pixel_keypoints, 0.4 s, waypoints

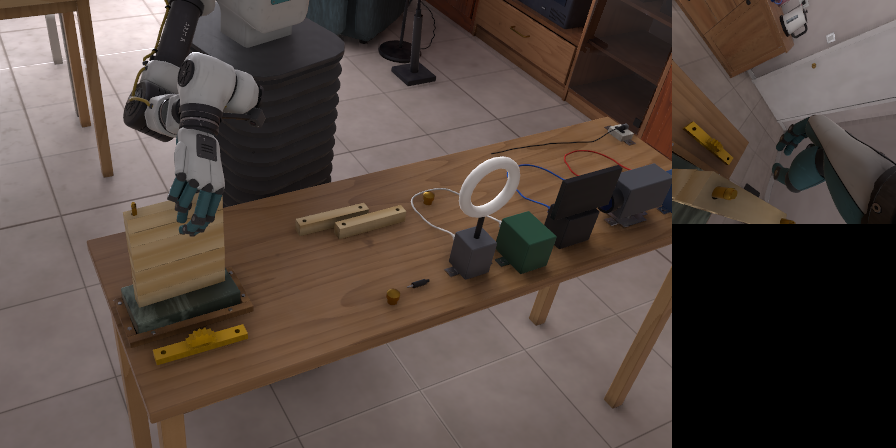R -232 -4 1117, -46 83 31, 46 52 -72, 19, tips 16 31 123, 23 65 125, 6 66 124, -10 40 64, -21 39 58. Base. Camera 968, 8 -77 -63

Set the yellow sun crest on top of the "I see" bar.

R404496524355565519364593517t499495501i500502500m500501501r500500502l501500501 B500500500
